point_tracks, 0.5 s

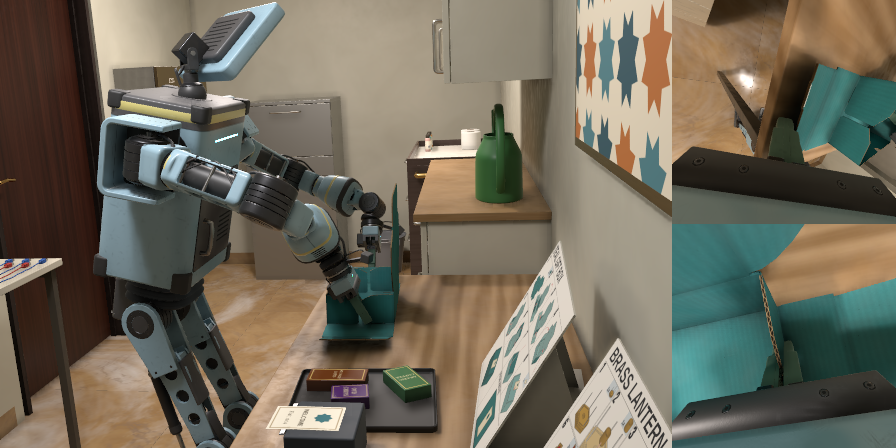R 74 226 1734, 51 85 12, -12 21 -97, 2. L 107 138 2138, -3 93 -36, -13 -36 -92, 0. Base. Camera 612, -6 -98 -21
0: (340.1, 274.6, 1.719)
1: (365.7, 314.8, 1.745)
2: (365.0, 317.9, 1.723)
10: (371.1, 231.6, 2.181)
11: (370.5, 268.2, 2.128)
12: (371.1, 270.3, 2.147)
base: (0.000, 0.000, 0.000)

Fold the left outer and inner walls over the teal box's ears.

0: (339.8, 276.3, 1.720)
1: (365.8, 316.6, 1.743)
2: (365.2, 319.3, 1.724)
10: (370.0, 234.2, 2.131)
11: (369.1, 271.8, 2.079)
12: (369.7, 273.8, 2.097)
